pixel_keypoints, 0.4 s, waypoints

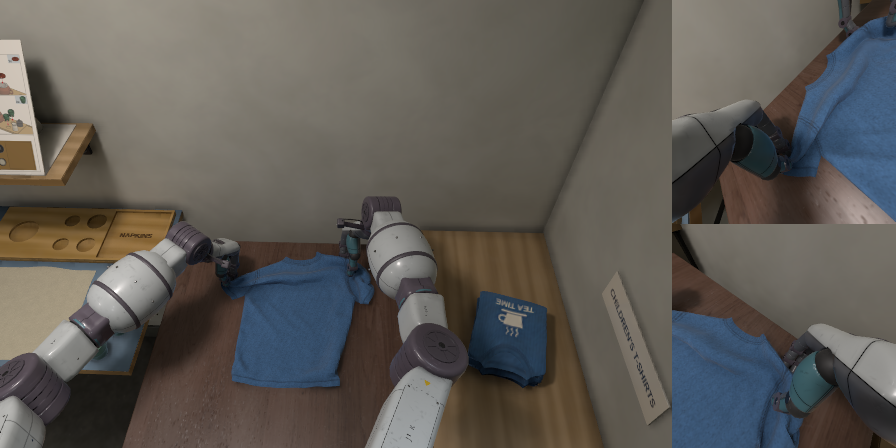R 35 116 1469, -16 89 42, -19 -45 87, 41, tips 22 27 153, 29 89 154, 6 89 155. L -304 153 1452, -4 77 64, -33 59 -73, 0, tips 20 -47 153, 31 -63 155, 6 -62 154. Base. Camera 1218, -2 -66 -75

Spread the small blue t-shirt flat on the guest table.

R523486476519549483513535477t500500500i500500500m500499499 L388532500t505466485i497523489m501510495 B500500500
